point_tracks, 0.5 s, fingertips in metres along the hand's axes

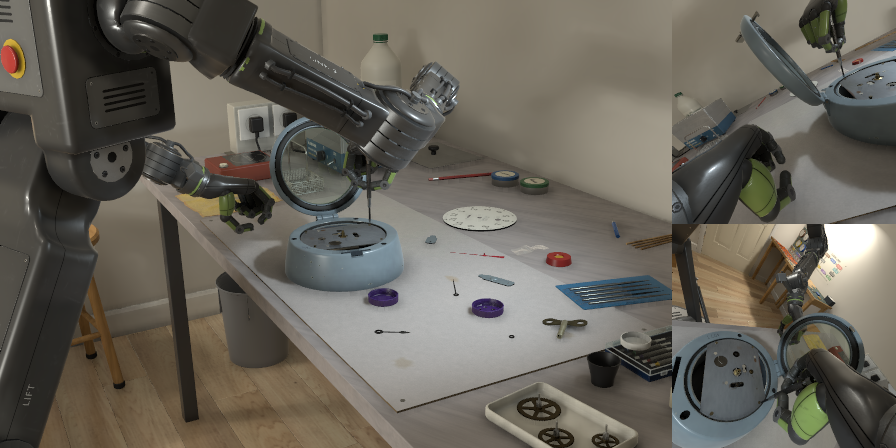R 57 -58 1474, -1 91 41, -91 -17 36, 0, tips 18 36 106, 19 54 108, 7 45 62, -10 43 55, -22 42 50. L -149 9 1599, 40 87 29, -78 49 -39, 3, tips 17 -34 107, 18 -60 107, 6 -43 74, -10 -40 66, -21 -39 59. Base. Camera 554, -4 -94 -33
0: (369.4, 124.2, 1.425)
1: (372.8, 190.9, 1.470)
2: (362.2, 189.1, 1.477)
3 thumb: (0.018, 0.036, 0.106)
4 index: (0.019, 0.054, 0.108)
5 middle: (0.007, 0.045, 0.062)
6 ring: (-0.010, 0.043, 0.055)
7 little: (-0.022, 0.042, 0.050)
10: (228.8, 172.1, 1.564)
11: (251.8, 230.7, 1.595)
12: (261.5, 224.8, 1.603)
13 thumb: (0.017, -0.034, 0.107)
14 index: (0.018, -0.060, 0.107)
15 middle: (0.006, -0.043, 0.074)
16 ring: (-0.010, -0.040, 0.066)
17 little: (-0.021, -0.039, 0.059)
base: (0.000, 0.000, 0.000)

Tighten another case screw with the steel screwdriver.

0: (370.6, 122.6, 1.431)
1: (370.6, 189.2, 1.476)
2: (360.2, 189.9, 1.469)
3 thumb: (0.020, 0.049, 0.099)
4 index: (0.022, 0.042, 0.100)
5 middle: (0.007, 0.045, 0.063)
7 little: (-0.022, 0.042, 0.051)
10: (228.4, 172.1, 1.565)
11: (251.3, 230.7, 1.595)
12: (261.1, 224.7, 1.604)
15 middle: (0.006, -0.043, 0.073)
